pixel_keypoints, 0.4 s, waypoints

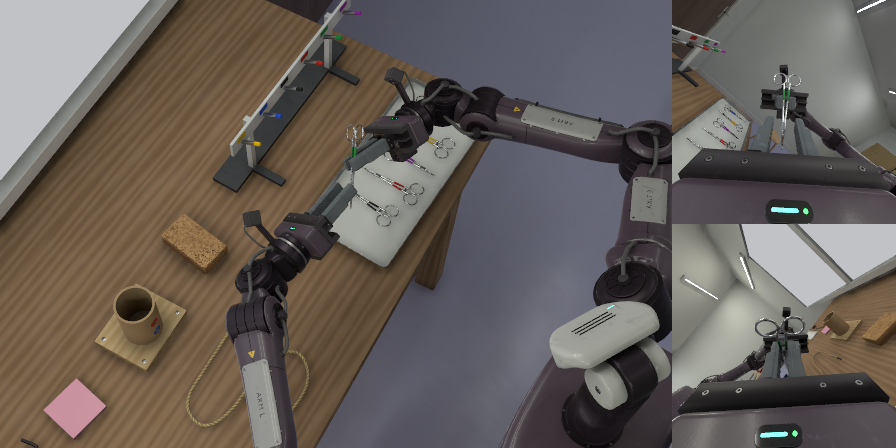R 30 -102 1685, -75 53 -41, -52 -9 85, 9. L 11 -53 1679, 62 -72 31, 52 8 -85, 30. Camera 2482, 1 -47 -88

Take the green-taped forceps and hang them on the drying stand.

R571353502516404512511402508 L436572488490492488475489489
